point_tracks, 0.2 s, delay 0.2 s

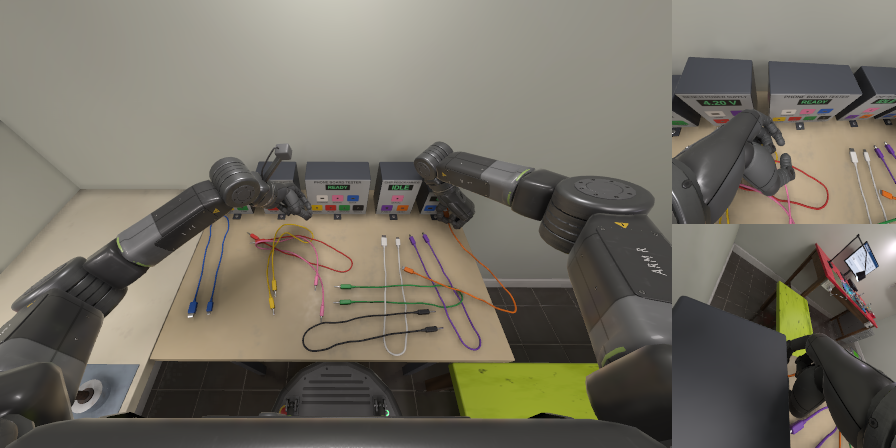R 333 2 708, -3 68 73, 91 32 -26, 0, tips 16 37 107, 24 50 108, 7 45 62, -10 43 56, -22 42 51. L -63 -27 617, 65 58 49, 16 52 -84, 5, tips 17 -33 106, 18 -61 107, 6 -43 74, -10 -40 66, -22 -39 59. Base. Head 0 50. Camera 1382, 0 -61 -79
0: (465.1, 192.4, 0.621)
1: (444.1, 222.7, 0.711)
2: (451.1, 224.9, 0.706)
3: (0.016, 0.037, 0.107)
4: (0.024, 0.050, 0.108)
5: (0.007, 0.045, 0.062)
6: (-0.010, 0.043, 0.056)
7: (-0.022, 0.042, 0.051)
10: (274.4, 181.5, 0.559)
11: (311.0, 214.8, 0.607)
12: (310.3, 210.1, 0.627)
13: (0.017, -0.033, 0.106)
14: (0.018, -0.061, 0.107)
15: (0.006, -0.043, 0.074)
16: (-0.010, -0.040, 0.066)
17: (-0.022, -0.039, 0.059)
base: (0.000, 0.000, 0.000)
head: (0.001, 0.873)

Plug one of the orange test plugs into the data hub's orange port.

0: (464.2, 189.9, 0.625)
1: (443.5, 220.3, 0.715)
2: (450.4, 222.4, 0.710)
3: (0.019, 0.046, 0.103)
4: (0.021, 0.044, 0.103)
10: (274.5, 181.6, 0.558)
11: (311.1, 214.9, 0.606)
12: (310.3, 210.2, 0.627)
13: (0.018, -0.033, 0.106)
14: (0.018, -0.062, 0.107)
15: (0.005, -0.043, 0.074)
17: (-0.021, -0.039, 0.060)
